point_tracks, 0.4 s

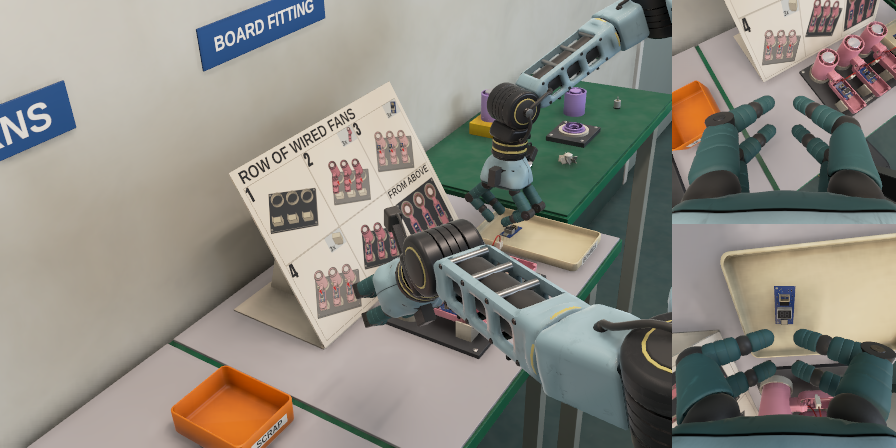R 299 0 1383, 2 89 45, 75 29 -59, 16, tips 19 -16 109, 19 16 109, -19 15 109, -19 -16 109. L 70 99 991, -19 29 94, 94 -23 26, 18, tips 19 17 131, 19 -17 131, -19 -17 131, -19 17 131. Base. Camera 752, -8 -86 -50
0: (507.1, 161.1, 1.329)
1: (492.7, 220.3, 1.394)
2: (510.3, 226.0, 1.373)
3: (0.019, -0.016, 0.109)
4: (0.019, 0.016, 0.109)
5: (-0.019, 0.015, 0.109)
6: (-0.019, -0.016, 0.109)
10: (415.7, 279.1, 0.878)
11: (402.8, 296.4, 0.996)
12: (375.5, 304.1, 0.986)
13: (0.019, 0.017, 0.131)
14: (0.019, -0.017, 0.131)
15: (-0.019, -0.017, 0.131)
16: (-0.019, 0.017, 0.131)
base: (0.000, 0.000, 0.000)

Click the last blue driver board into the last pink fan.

0: (506.7, 164.7, 1.333)
1: (492.4, 223.5, 1.398)
2: (509.8, 229.4, 1.376)
5: (-0.019, 0.015, 0.108)
10: (415.9, 279.0, 0.878)
11: (403.0, 296.2, 0.996)
12: (375.7, 303.9, 0.986)
14: (0.019, -0.018, 0.130)
